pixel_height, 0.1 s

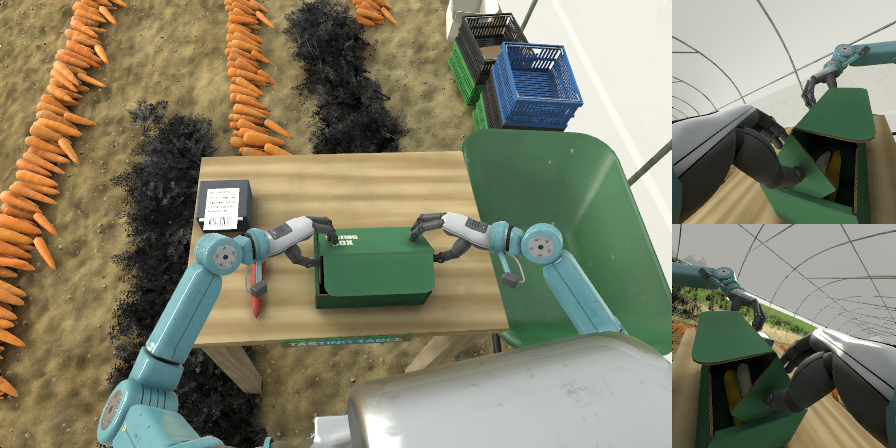R 213 777 401, -58 82 -3, -67 -45 59, 43, tips 16 18 124, 21 76 125, 4 75 125. L 0 776 388, 57 82 3, -60 44 -67, 43, tips 17 -18 124, 21 -76 125, 4 -76 125. Base. Camera 929, 3 86 50, 100 -4 0

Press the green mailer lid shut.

R423246151500500500496t501502500i500497499m500500501 L317247167488501517526t499517500i500484500m500486500 B500500500
